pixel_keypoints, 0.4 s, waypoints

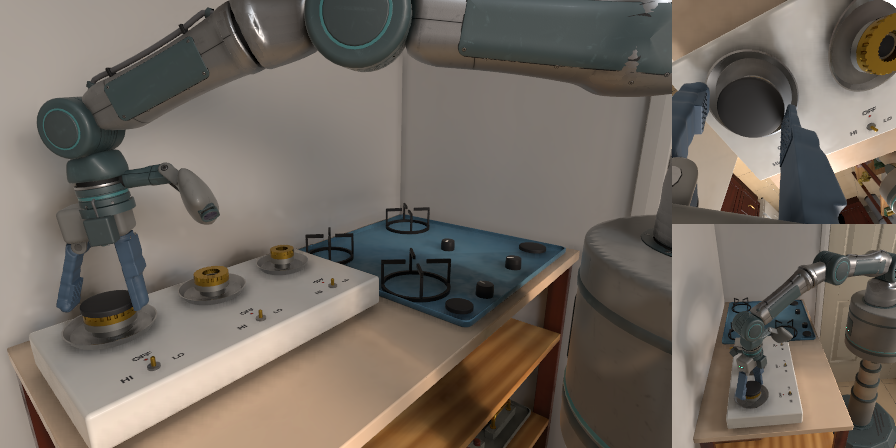R -292 109 631, 13 95 29, 99 -15 5, 82. Base. Camera 387, -3 -96 -28

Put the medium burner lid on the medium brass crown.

R297448503285574504354559500 B500500500
